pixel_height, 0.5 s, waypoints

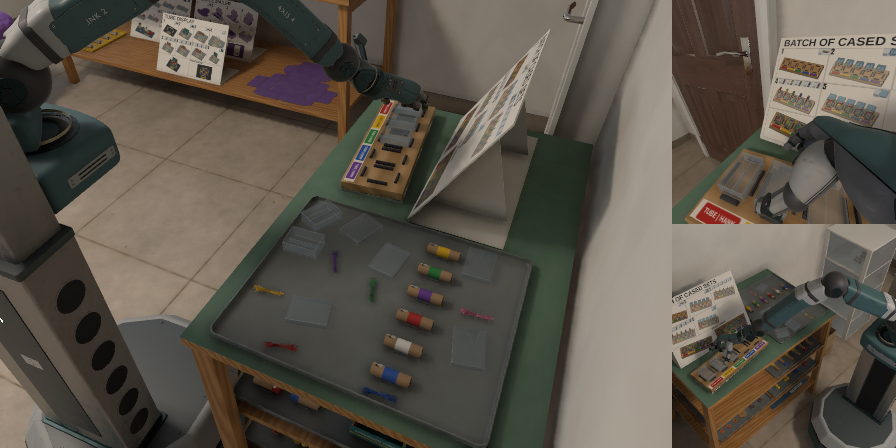R 165 606 1074, 21 76 61, 95 0 -33, 52, tips 15 1 124, 15 92 125, 6 43 74. Base. Camera 694, 0 68 73, 100 0 0

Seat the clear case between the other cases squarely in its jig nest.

R403116052500500500501t500500500i500500500m500500499 B500500500
